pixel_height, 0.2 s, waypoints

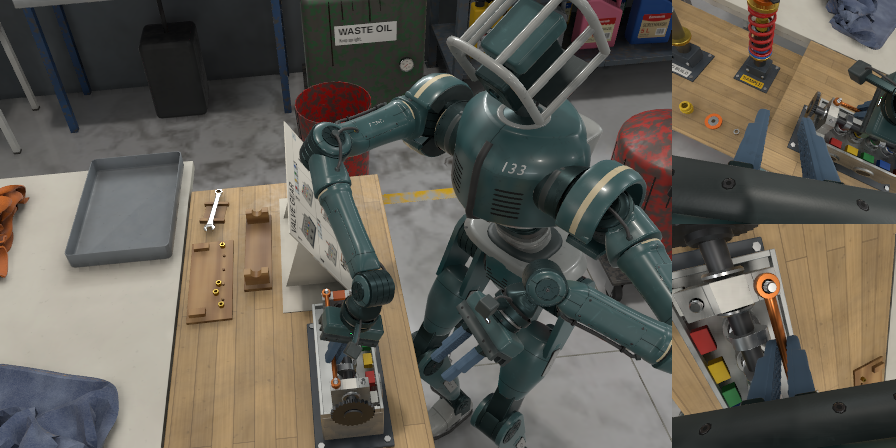R -60 1086 780, -38 93 -1, -92 -38 -9, 8. L 130 924 641, -73 64 -25, -33 0 94, 29. Base. Camera 1257, -4 68 73, 100 5 0

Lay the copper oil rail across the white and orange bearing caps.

R333356168500500500492 B500500500
